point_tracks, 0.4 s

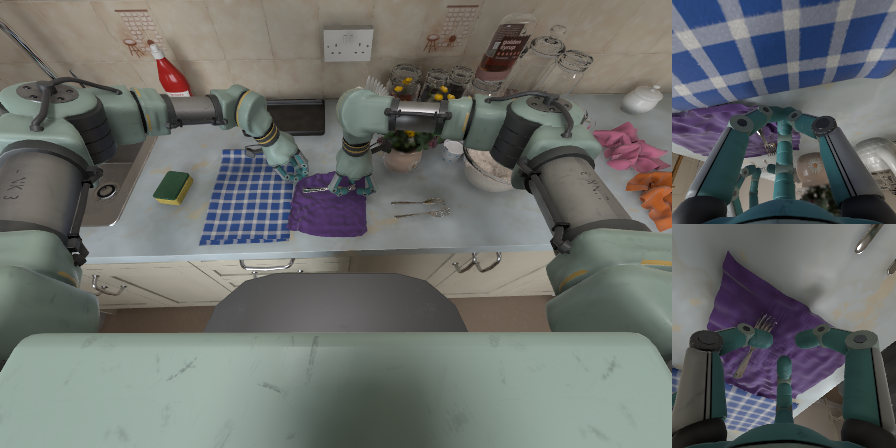R 43 -94 672, 0 49 87, 0 87 -49, 28, tips 0 -22 133, 19 11 133, -19 11 132. L -103 -148 720, 37 40 84, -36 -77 53, 0, tips 0 5 148, 7 -4 147, -6 -2 148. Base. Head 0 60. Camera 1486, 0 -50 -87
0: (353.9, 156.3, 0.568)
1: (350.7, 181.4, 0.684)
2: (351.2, 195.6, 0.660)
3: (0.000, -0.022, 0.133)
4: (0.019, 0.011, 0.133)
5: (-0.019, 0.011, 0.132)
10: (275.9, 144.8, 0.620)
11: (298.5, 169.9, 0.726)
12: (300.5, 174.4, 0.715)
13: (0.000, 0.005, 0.148)
14: (0.007, -0.004, 0.147)
15: (-0.006, -0.002, 0.148)
base: (0.000, 0.000, 0.000)
head: (-0.002, 1.046)

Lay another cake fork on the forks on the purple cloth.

0: (384.6, 161.9, 0.552)
1: (376.0, 186.6, 0.669)
2: (377.5, 201.4, 0.645)
4: (0.019, 0.011, 0.132)
10: (275.9, 144.8, 0.620)
11: (295.8, 163.8, 0.741)
12: (303.4, 181.1, 0.700)
13: (0.000, -0.030, 0.120)
14: (-0.033, 0.019, 0.106)
15: (0.036, 0.021, 0.102)
